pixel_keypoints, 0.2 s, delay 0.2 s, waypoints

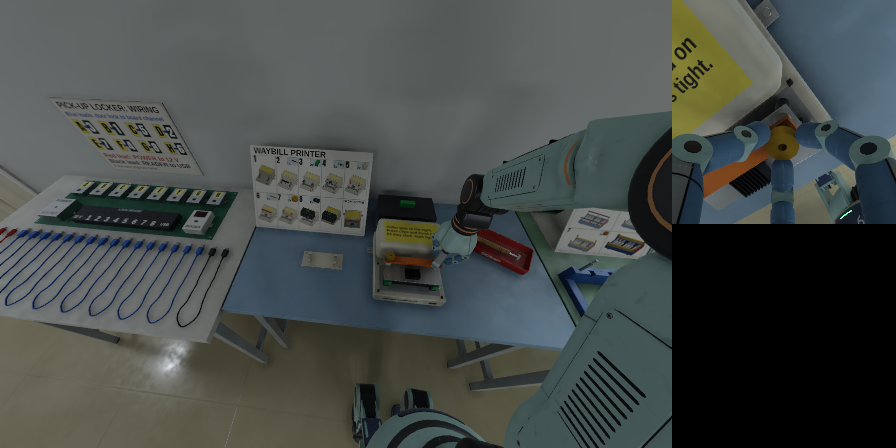R 298 99 637, 0 63 78, 28 75 -60, 24, tips 0 -21 147, 16 10 147, -19 9 147. Base. Camera 692, 0 -63 -78

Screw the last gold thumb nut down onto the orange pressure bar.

R622510492594545481613552505t500500500i503501499m500501500 B499500500
